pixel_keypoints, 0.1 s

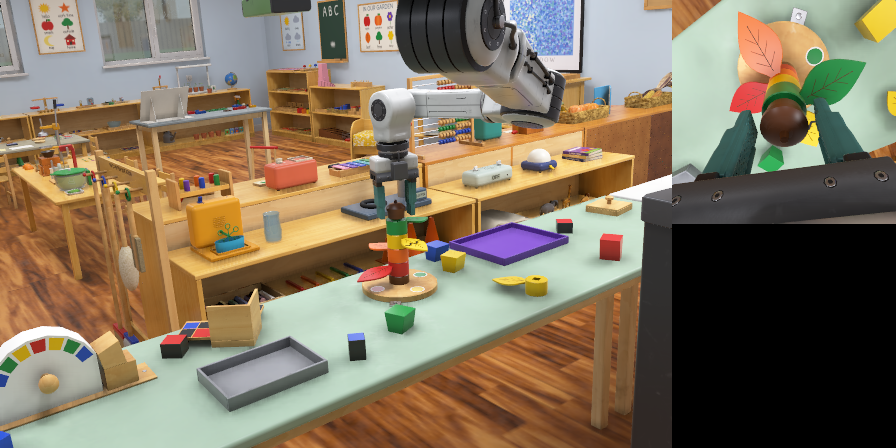R 131 -29 1434, 7 96 29, 97 -14 22, 58. Base. Camera 1368, -7 -96 -28

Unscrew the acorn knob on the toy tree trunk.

R556398500541479512576478488 B500500500
